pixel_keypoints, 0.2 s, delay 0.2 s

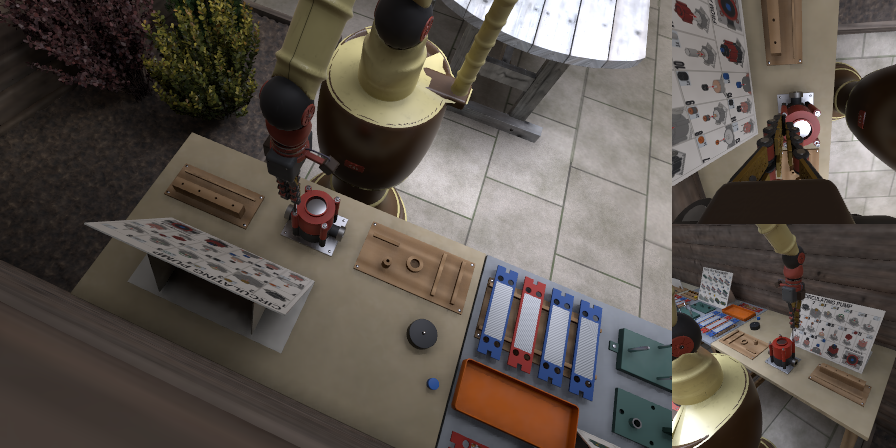R -95 -68 829, -8 42 91, 40 -82 41, 4. Base. Camera 1756, 8 -42 -91

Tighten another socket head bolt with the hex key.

R457405506454452509462451500 B500500500
